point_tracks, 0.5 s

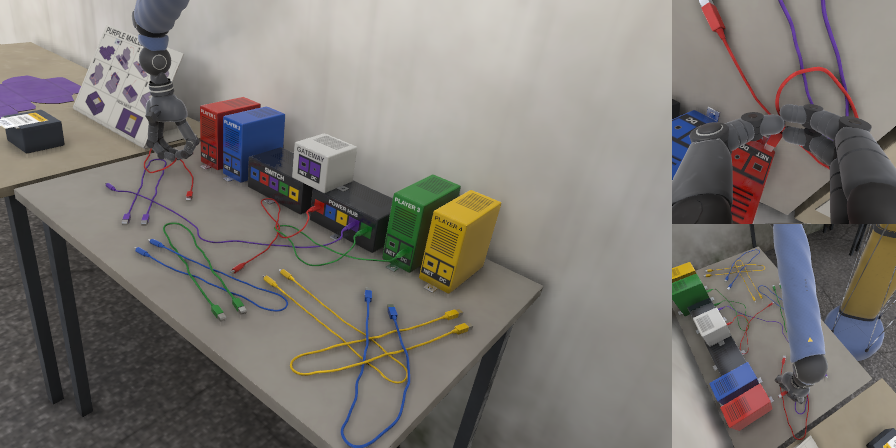R -435 -181 1488, 6 87 49, -95 -10 28, 0, tips 0 -11 159, 15 5 160, -15 9 162. Base. Camera 673, 11 -86 -50
0: (166.4, 114.4, 1.429)
1: (178.9, 157.1, 1.485)
2: (172.5, 156.7, 1.491)
3: (0.000, -0.011, 0.159)
4: (0.015, 0.005, 0.160)
5: (-0.015, 0.009, 0.162)
base: (0.000, 0.000, 0.000)

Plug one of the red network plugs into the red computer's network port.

0: (178.0, 110.9, 1.459)
1: (191.4, 152.8, 1.513)
2: (185.1, 152.7, 1.519)
3: (0.000, -0.004, 0.155)
4: (0.015, -0.001, 0.157)
5: (-0.015, 0.001, 0.157)
base: (0.000, 0.000, -0.001)
